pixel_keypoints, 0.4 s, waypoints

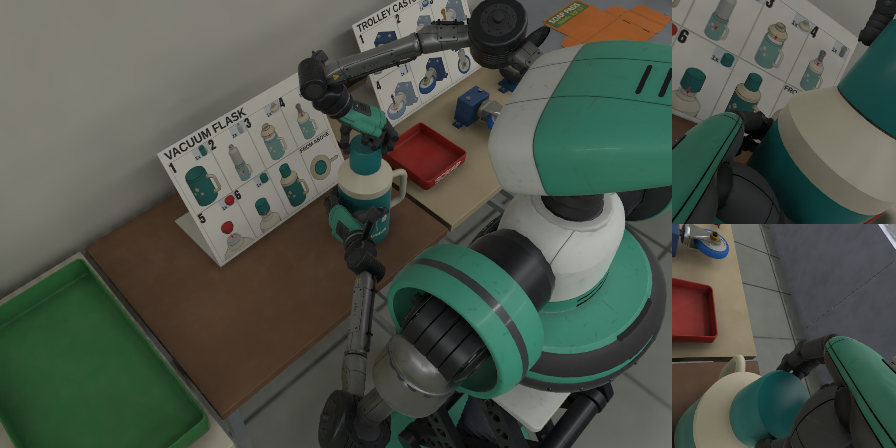R 64 -160 1225, 2 62 78, 100 -8 4, 61, tips 15 6 124, 24 82 125, 6 82 125, -10 42 57, -22 41 52. L 56 -51 1327, 44 -42 79, 88 37 -30, 96, tips 15 12 123, 21 -110 121, 4 -108 125, -13 -104 122, -28 -104 103. Base. Camera 1130, -2 -62 -78

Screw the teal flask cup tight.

R531317501517373514541396487t503530496i498484498m500484496r500501499l500501499 L501499500546478501503453500t498472505i500514505m500517502r500507502l500503502
